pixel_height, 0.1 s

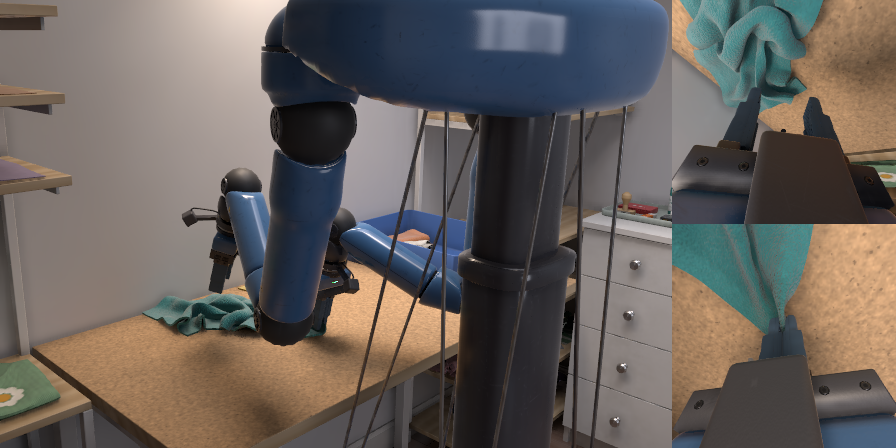R -30 580 1373, -17 98 11, 73 5 68, 4. L -238 490 1379, -25 94 22, -12 20 -97, 49. Base. Camera 615, 0 26 97, 100 -1 0

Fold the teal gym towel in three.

R320322034499501500496 L226278124493514503500 B500500500
